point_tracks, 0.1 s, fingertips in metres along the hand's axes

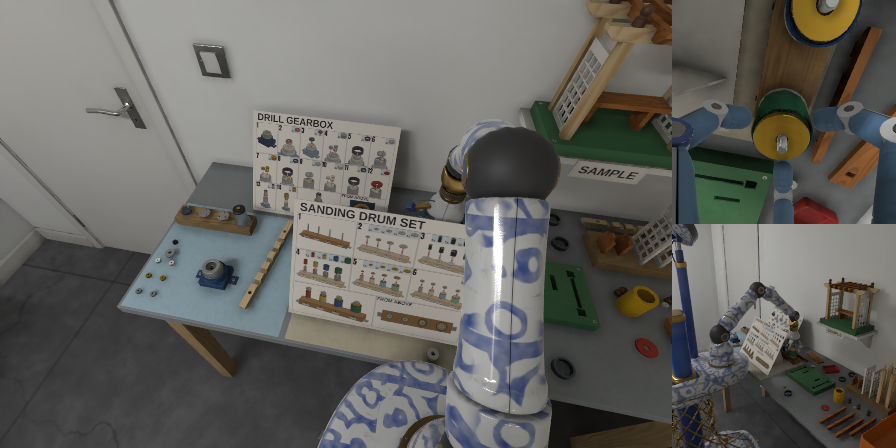R 269 26 866, 0 62 78, 45 -70 56, 57, tips 0 -38 140, 31 17 137, -31 17 137. Base. Camera 780, 0 -63 -78
0: (447.5, 202.8, 0.772)
1: (431.4, 243.4, 0.844)
2: (439.3, 222.9, 0.887)
3 thumb: (0.000, -0.038, 0.140)
4 index: (0.031, 0.017, 0.137)
5 middle: (-0.031, 0.017, 0.137)
base: (0.000, 0.000, 0.000)

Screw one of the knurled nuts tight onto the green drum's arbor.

0: (447.5, 202.7, 0.772)
1: (431.3, 243.5, 0.844)
2: (439.3, 222.7, 0.887)
3 thumb: (0.000, -0.037, 0.139)
4 index: (0.032, 0.018, 0.138)
5 middle: (-0.032, 0.017, 0.137)
